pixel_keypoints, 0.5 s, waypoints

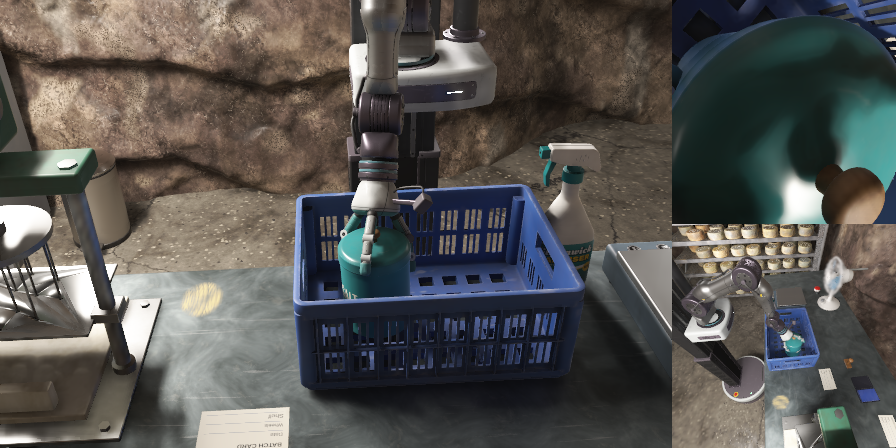R 56 60 1020, -6 100 5, -95 -4 -31, 110, tips 0 -63 124, 57 33 123, -48 28 125. Camera 1589, -4 -84 -54

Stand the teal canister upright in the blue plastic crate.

R541458513570573510500572515t500515503i454489502m544487494
